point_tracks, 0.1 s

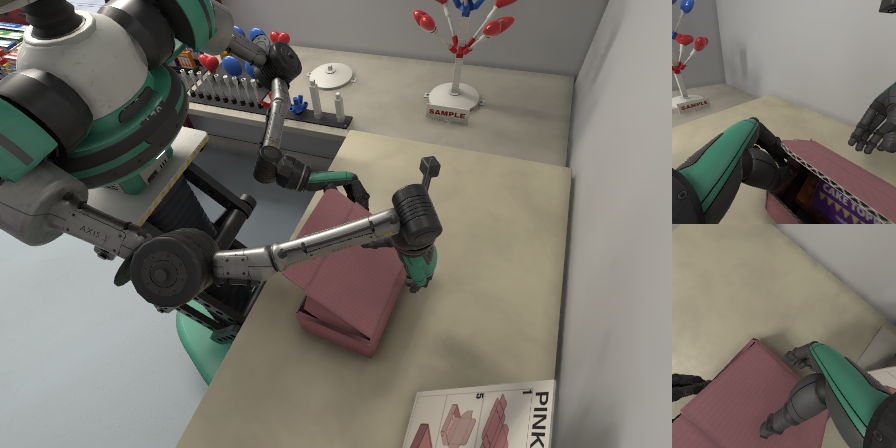R 101 62 736, -49 20 85, 82 45 36, 96, tips 15 -10 124, 21 104 125, 4 103 126, -12 104 122, -28 102 104. L 53 -17 847, 54 83 16, -82 56 -11, 3, tips 16 -33 125, 22 -52 126, 4 -49 124, -12 -46 121, -28 -49 109. Base. Camera 773, -11 -60 -79
0: (435.3, 246.5, 0.635)
1: (365.1, 242.8, 0.716)
2: (413.2, 269.5, 0.757)
3: (0.015, -0.010, 0.124)
4: (0.021, 0.104, 0.125)
5: (0.004, 0.103, 0.126)
6: (-0.012, 0.104, 0.122)
7: (-0.028, 0.102, 0.104)
10: (329.2, 167.0, 0.828)
11: (355.3, 218.0, 0.845)
12: (364.1, 212.0, 0.848)
13: (0.016, -0.033, 0.125)
14: (0.022, -0.052, 0.126)
15: (0.004, -0.049, 0.124)
16: (-0.012, -0.046, 0.121)
17: (-0.028, -0.049, 0.109)
base: (0.000, 0.000, 0.000)

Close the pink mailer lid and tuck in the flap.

0: (432.7, 249.3, 0.636)
1: (363.7, 244.9, 0.719)
2: (412.0, 272.0, 0.758)
6: (-0.012, 0.105, 0.122)
7: (-0.028, 0.103, 0.103)
10: (329.4, 167.2, 0.829)
11: (355.8, 217.8, 0.846)
12: (363.5, 212.7, 0.848)
13: (0.013, -0.045, 0.121)
14: (0.021, -0.044, 0.123)
17: (-0.027, -0.049, 0.109)
